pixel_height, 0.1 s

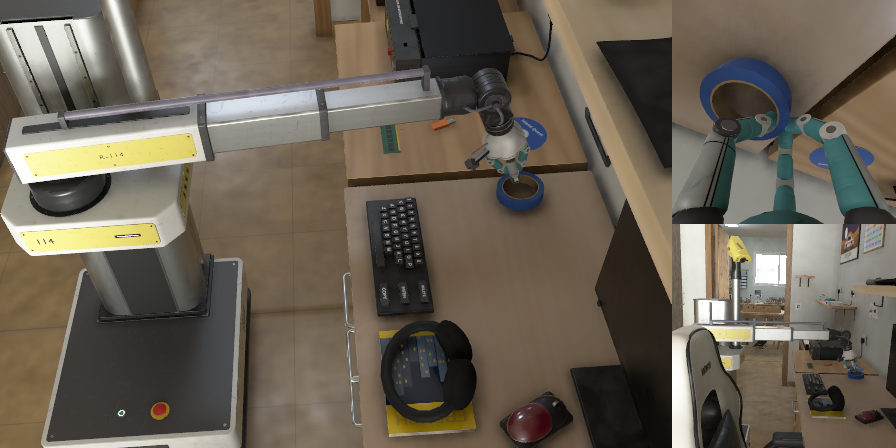R 332 1171 1171, 31 95 3, -8 0 100, 5, tips 0 -15 145, 4 6 142, -7 6 143. Camera 1204, -4 75 66, 100 5 0

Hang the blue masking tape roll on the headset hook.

R514163061500500499506t500524485i486483487m519481482
